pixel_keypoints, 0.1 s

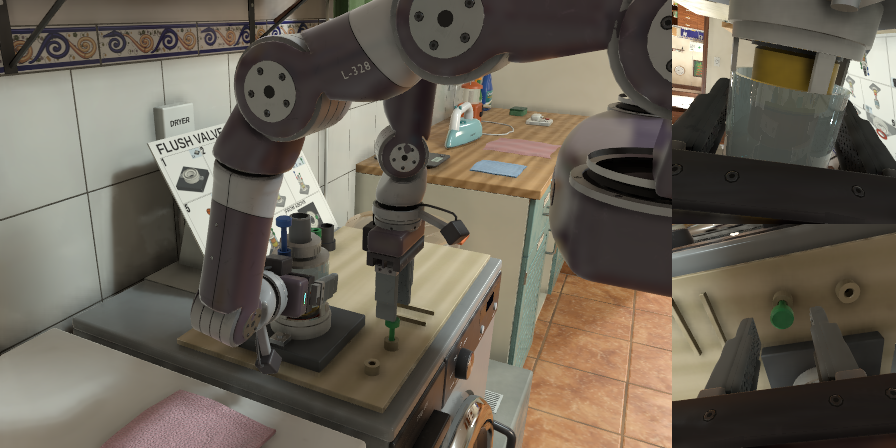R 83 114 847, -1 94 35, -46 31 -83, 44. L -51 81 875, 33 -8 94, -94 -13 31, 85. Base. Camera 1339, 2 -94 -35

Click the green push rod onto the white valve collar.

R559515509 L430605502436575500495590503 B500500500
